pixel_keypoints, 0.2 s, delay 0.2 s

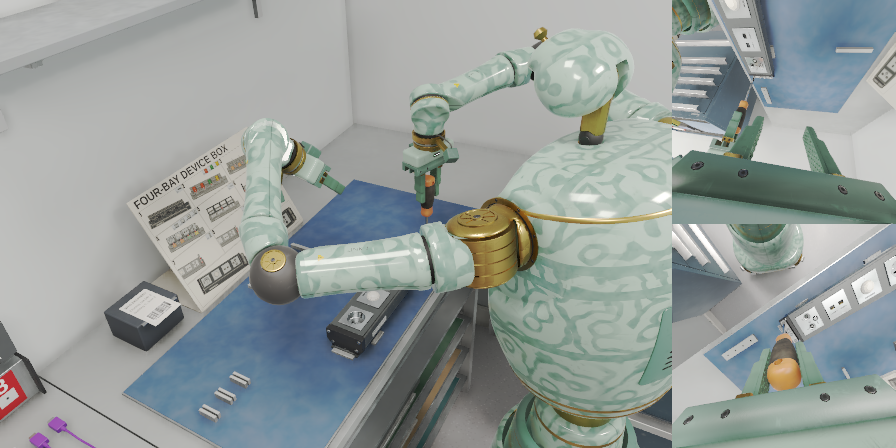R 205 -69 1293, 7 82 56, -78 40 -48, 33. L -17 -87 1229, 55 31 77, -68 -37 64, 55. Base. Camera 904, -8 -82 -56

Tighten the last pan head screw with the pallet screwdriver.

R591385503593455496586459509 L457404500 B500500500
